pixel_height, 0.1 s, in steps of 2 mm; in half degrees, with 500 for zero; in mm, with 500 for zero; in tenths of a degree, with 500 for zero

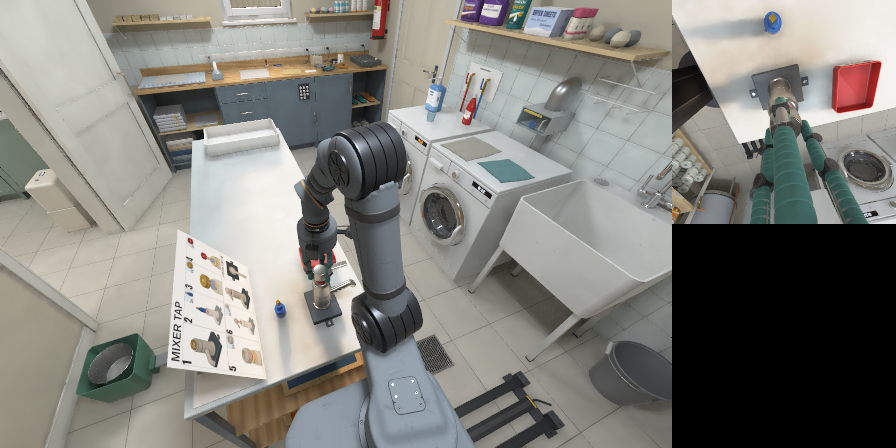R -47 648 475, 0 100 0, -77 0 63, 44. Base. Camera 1697, 0 69 73, 100 0 0

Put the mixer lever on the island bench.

R315268533500506501491 B500500500
